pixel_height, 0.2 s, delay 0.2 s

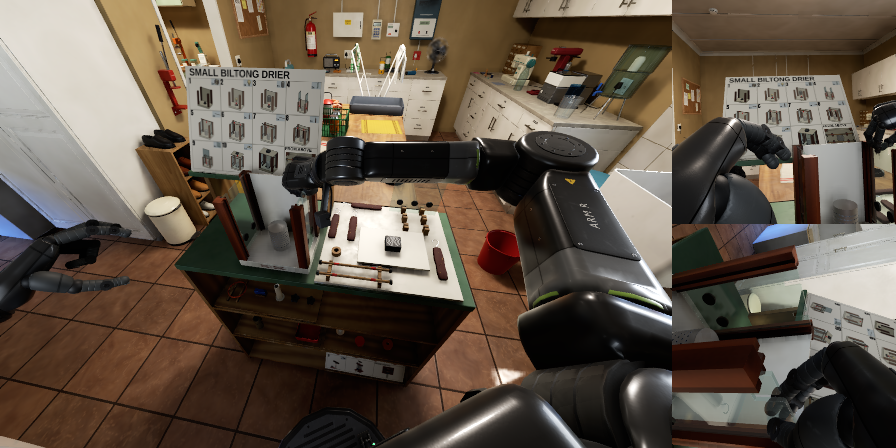R -80 330 486, 4 78 63, -97 -11 20, 0, tips 15 39 124, 24 52 125, 7 54 125, -10 43 56, -22 42 51. L -385 313 256, 70 50 51, 7 66 -75, 69, tips 15 -5 125, 23 -89 126, 7 -89 126, -10 -40 66, -21 -39 60. Base. Head -20 42. Camera 576, 0 67 74, 100 0 0

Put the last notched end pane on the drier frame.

R304194236t501504499i499498499m500498499r500500500l500500500 L119256263500500500501t500500500i500500500m500500500r500500500l500500500 B500500500 E501500
